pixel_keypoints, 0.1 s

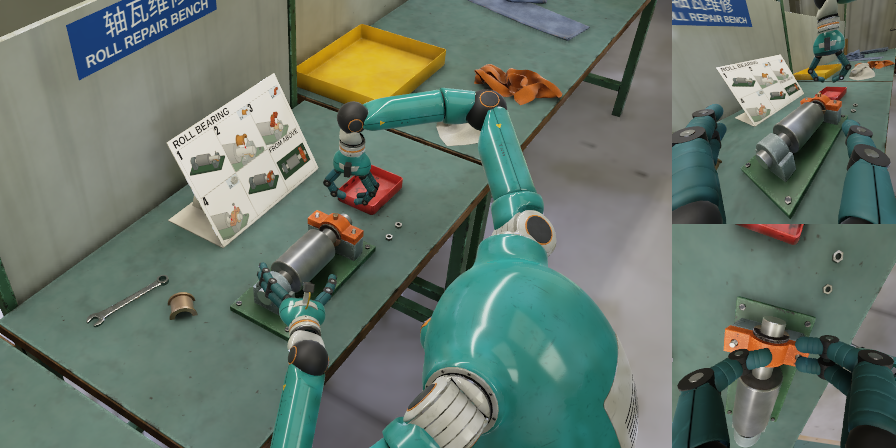R 36 -58 1790, -1 76 65, 96 18 -20, 22, tips 0 -20 129, 12 19 131, -12 19 131. L -79 109 1518, -13 -59 80, 96 12 24, 126, tips 0 75 145, 12 -74 147, -12 -74 147. Base. Camera 1258, 2 -76 -65

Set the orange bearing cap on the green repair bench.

R502410492492465495510475489t500500500i500500500m500500500 L466636500 B500500500
